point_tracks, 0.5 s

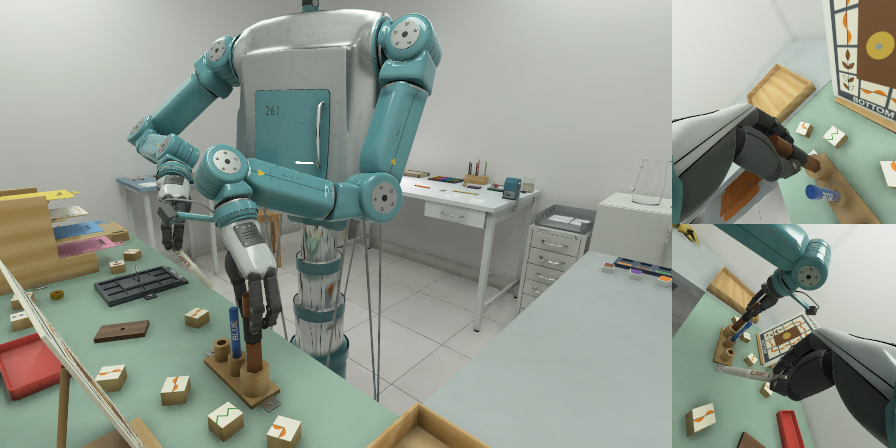R -301 35 707, -1 100 -8, 27 -7 -96, 8, tips 15 35 125, 21 57 126, 5 59 125. L -121 135 548, -1 96 28, -67 -22 71, 22, tips 15 -28 125, 24 -66 126, 6 -64 125. Base. Camera 417, 1 -96 -28
0: (177.1, 178.7, 0.716)
1: (175.5, 242.1, 0.720)
2: (173.5, 241.7, 0.693)
3: (0.015, 0.035, 0.125)
4: (0.021, 0.057, 0.126)
5: (0.005, 0.059, 0.125)
10: (247.5, 237.3, 0.514)
11: (244.5, 310.3, 0.563)
12: (259.4, 321.7, 0.533)
13: (0.015, -0.028, 0.125)
14: (0.024, -0.066, 0.126)
15: (0.006, -0.064, 0.125)
base: (0.000, 0.000, 0.000)

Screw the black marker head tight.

0: (177.1, 178.7, 0.716)
1: (175.2, 242.1, 0.716)
2: (173.8, 241.8, 0.697)
3: (0.018, 0.046, 0.121)
4: (0.021, 0.048, 0.122)
5: (0.005, 0.056, 0.123)
10: (247.2, 237.7, 0.514)
11: (250.8, 312.0, 0.559)
12: (252.1, 320.6, 0.536)
13: (0.016, -0.039, 0.122)
14: (0.023, -0.060, 0.125)
15: (0.006, -0.062, 0.124)
